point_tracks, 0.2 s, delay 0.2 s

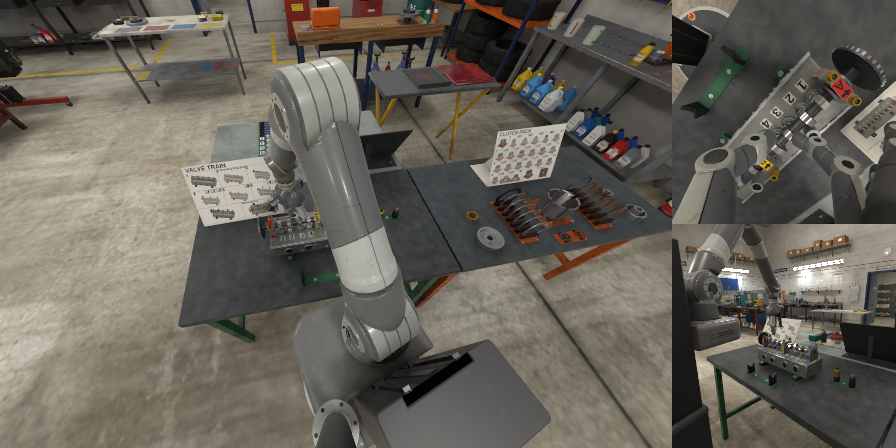R -166 -34 903, 0 57 82, -77 -52 36, 19, tips 0 -22 176, 30 124 157, 0 20 178, -30 125 157. Base. Head -26 55. Camera 959, 0 -58 -82
0: (288.8, 194.2, 0.805)
1: (297.2, 217.1, 0.896)
2: (290.2, 212.1, 0.910)
3: (0.000, -0.022, 0.176)
4: (0.030, 0.124, 0.157)
5: (0.000, 0.020, 0.178)
6: (-0.030, 0.125, 0.157)
base: (0.000, 0.000, 0.000)
head: (-0.459, 0.957)

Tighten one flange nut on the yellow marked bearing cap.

0: (298.8, 193.9, 0.813)
1: (307.4, 213.5, 0.913)
2: (297.9, 214.8, 0.909)
3: (0.000, -0.023, 0.176)
4: (0.030, 0.124, 0.158)
head: (-0.457, 0.958)
